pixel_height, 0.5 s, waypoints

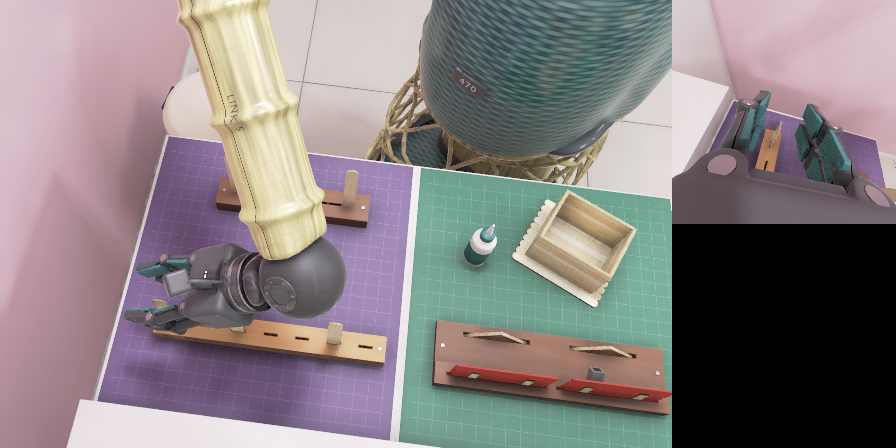R -194 750 235, -78 62 10, 12 0 99, 45. Camera 899, 3 91 41, 100 -3 0

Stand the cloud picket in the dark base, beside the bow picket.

R156296145500500500460
